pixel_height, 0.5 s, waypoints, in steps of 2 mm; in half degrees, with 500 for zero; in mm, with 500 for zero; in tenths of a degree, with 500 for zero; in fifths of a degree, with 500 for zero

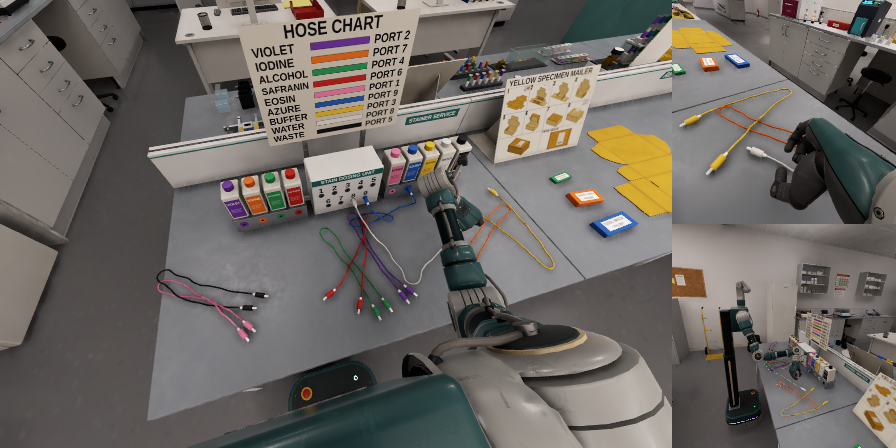R 402 632 447, 29 89 36, 75 2 -66, 12, tips 17 28 107, 18 67 107, 6 43 74, -10 40 66, -21 39 60. Base. Head -15 56. Camera 1512, 0 83 56, 100 0 0

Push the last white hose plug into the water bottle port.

R466220432500505501499t501500500i500500500m500500500r500500500l500500500 B500500500
